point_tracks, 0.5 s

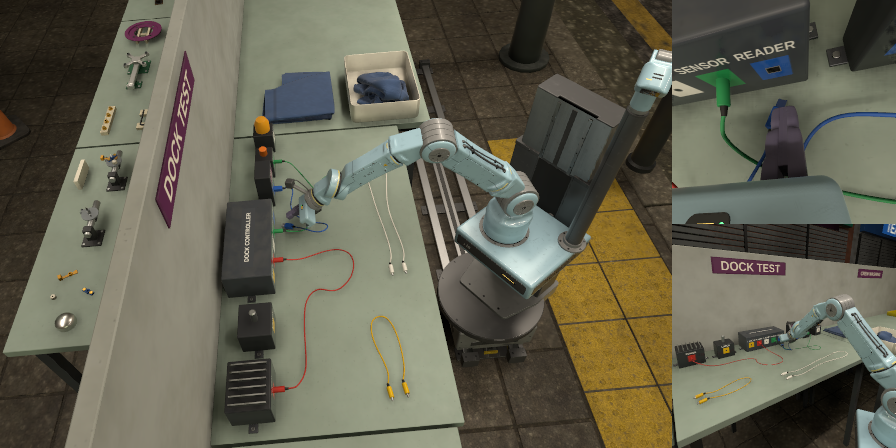R -144 -28 1649, -76 47 46, -8 -77 64, 0. Base. Camera 1297, -5 -63 -77
0: (317.7, 195.5, 1.594)
1: (289.7, 216.4, 1.642)
2: (289.5, 211.6, 1.655)
base: (0.000, 0.000, 0.000)

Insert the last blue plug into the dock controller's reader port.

0: (320.7, 200.0, 1.579)
1: (292.1, 217.8, 1.636)
2: (292.8, 213.0, 1.649)
